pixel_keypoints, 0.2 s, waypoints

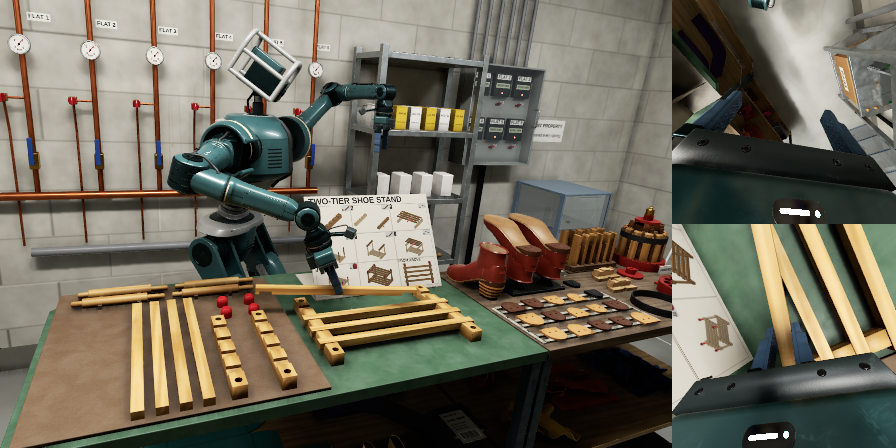R 4 163 1193, 35 88 32, 13 29 -95, 21. L 175 -299 1805, -7 96 28, 33 -25 91, 110. Base. Camera 578, 7 -96 -28

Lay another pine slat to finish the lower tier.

R503530517517585513520589530 L546338500 B500500500
